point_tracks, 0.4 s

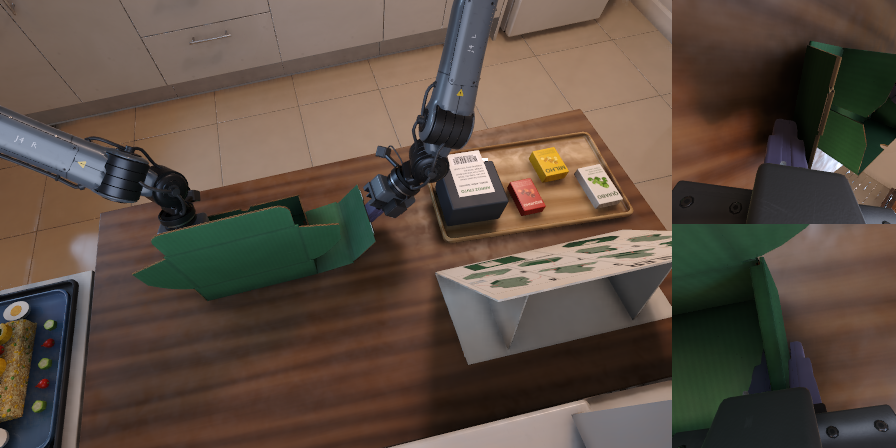R -291 95 876, 16 80 58, -97 23 -5, 14. L 55 -8 891, -59 55 59, -78 -18 -60, 0. Base. Camera 1594, -7 -48 -87
0: (180.8, 222.6, 0.806)
1: (209.4, 264.6, 0.877)
2: (194.1, 268.2, 0.875)
10: (396.4, 186.9, 0.819)
11: (356.4, 218.7, 0.885)
12: (363.0, 220.3, 0.897)
base: (0.000, 0.000, 0.000)

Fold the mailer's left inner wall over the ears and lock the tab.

0: (182.0, 222.3, 0.810)
1: (210.1, 264.6, 0.880)
2: (195.4, 268.0, 0.878)
10: (389.0, 176.9, 0.782)
11: (345.8, 210.4, 0.845)
12: (360.3, 213.7, 0.868)
